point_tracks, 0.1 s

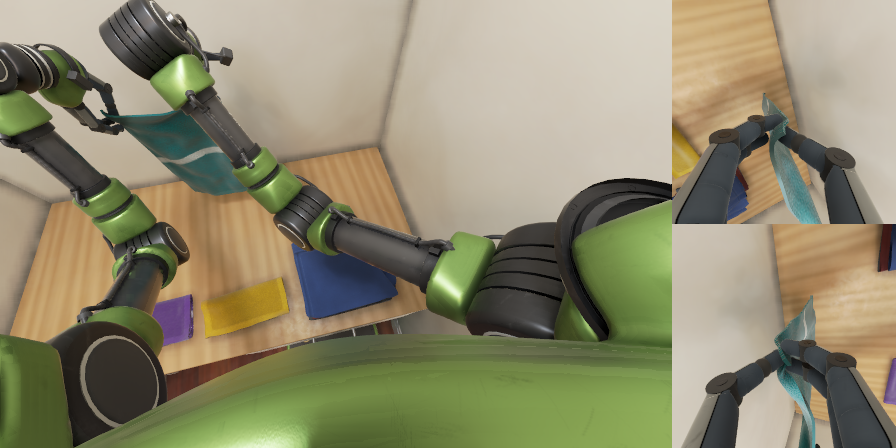R -285 -289 553, -9 11 99, 18 98 -10, 0, tips 0 -7 142, 12 5 144, -12 7 144. L -488 -239 536, -9 12 99, 13 -98 13, 0, tips 0 0 141, 12 -10 146, -12 -24 146. Base. Head -12 64. Camera 1652, 0 -44 -90
0: (181.6, 53.0, 0.435)
1: (209.0, 91.3, 0.554)
2: (210.1, 99.5, 0.552)
3: (0.000, -0.007, 0.142)
4: (0.012, 0.005, 0.144)
5: (-0.012, 0.007, 0.144)
10: (56.1, 75.1, 0.417)
11: (114.1, 109.9, 0.537)
12: (111.8, 118.3, 0.535)
13: (0.000, 0.000, 0.141)
14: (0.012, -0.010, 0.146)
15: (-0.012, -0.024, 0.146)
base: (0.000, 0.000, 0.000)
head: (-0.211, 1.116)

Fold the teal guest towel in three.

0: (181.6, 52.9, 0.435)
1: (209.0, 91.3, 0.554)
2: (210.1, 99.5, 0.552)
3: (0.000, 0.014, 0.130)
4: (0.012, -0.012, 0.135)
5: (-0.012, -0.010, 0.136)
10: (56.0, 75.0, 0.417)
11: (114.0, 109.9, 0.537)
12: (111.8, 118.3, 0.535)
13: (0.000, -0.016, 0.130)
14: (0.012, 0.012, 0.135)
